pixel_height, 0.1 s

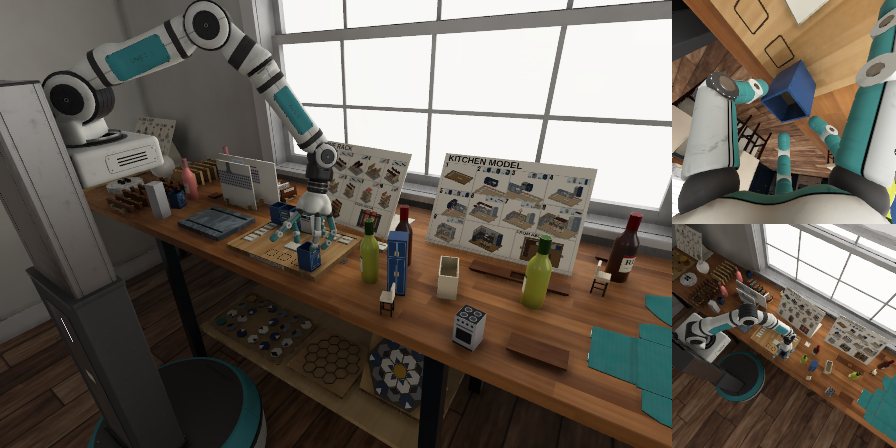R -108 514 915, -22 93 -29, 81 0 -59, 69, tips 0 -43 146, 113 -37 129, 25 34 146, -25 35 146, -112 -36 130. Base. Camera 614, -3 45 89, 100 6 0

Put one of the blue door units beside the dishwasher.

R308247084500500499494t500505500i500500501m498497500r503497500l499499499 B500500500
